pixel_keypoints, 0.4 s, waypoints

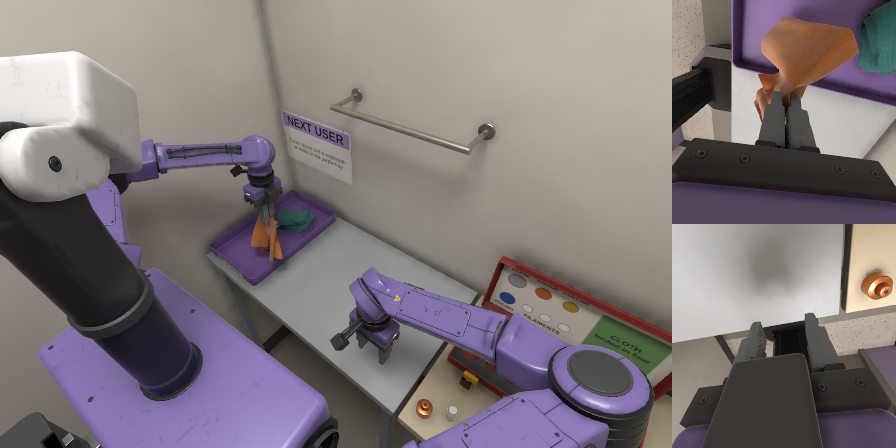R 84 279 777, 7 73 68, 74 42 -53, 47. L -197 -15 999, -1 79 62, 65 -47 60, 7. Base. Camera 1638, -7 -73 -68

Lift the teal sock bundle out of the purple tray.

R537640500 L452483408455537408450543411 B500500500
